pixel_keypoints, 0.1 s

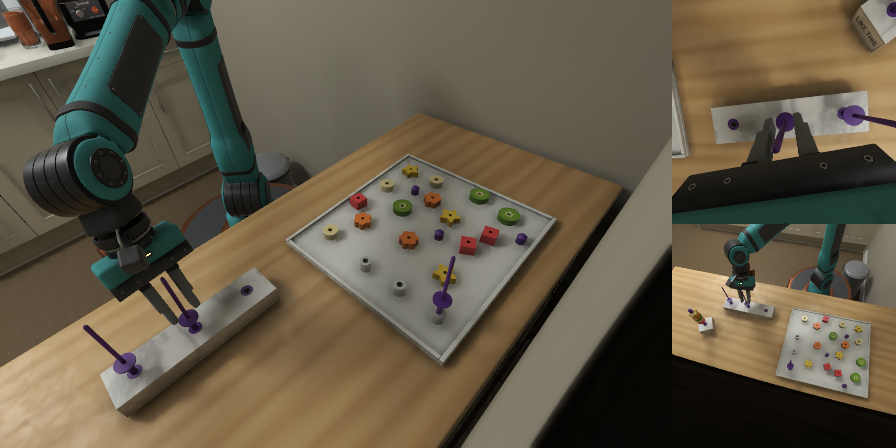R -233 126 528, 32 81 49, -64 56 -52, 26. Camera 540, -6 -72 -70

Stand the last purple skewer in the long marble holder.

R286504458350587464322620462
